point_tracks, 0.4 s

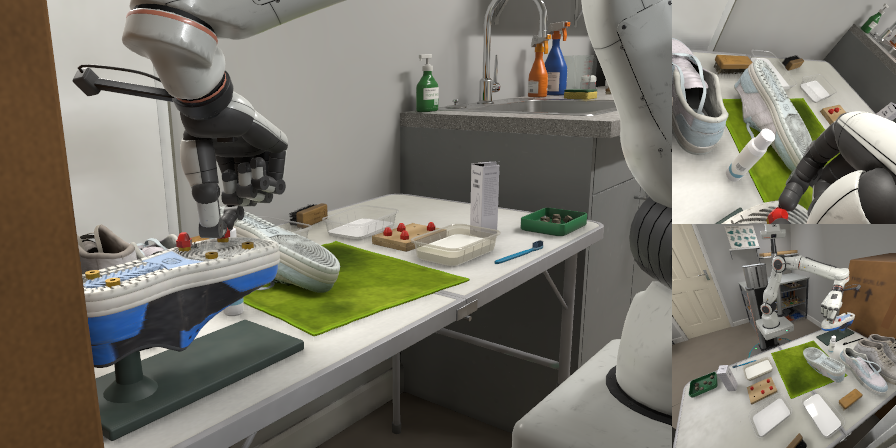R -139 14 839, 3 96 28, 22 -28 93, 2, tips 24 49 155, 26 81 157, 9 63 93, -14 59 82, -31 58 75. Base. Camera 1072, -3 -97 -24
0: (217.8, 140.3, 0.805)
1: (222.5, 236.3, 0.829)
2: (228.9, 231.3, 0.849)
3: (0.024, 0.049, 0.155)
4: (0.026, 0.081, 0.157)
5: (0.009, 0.063, 0.093)
6: (-0.014, 0.059, 0.082)
7: (-0.031, 0.058, 0.075)
base: (0.000, 0.000, 0.000)

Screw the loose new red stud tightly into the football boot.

0: (218.1, 135.9, 0.807)
1: (225.8, 232.4, 0.828)
2: (224.1, 226.4, 0.854)
3: (0.024, 0.044, 0.155)
4: (0.025, 0.086, 0.157)
5: (0.009, 0.063, 0.096)
6: (-0.014, 0.059, 0.085)
7: (-0.030, 0.057, 0.077)
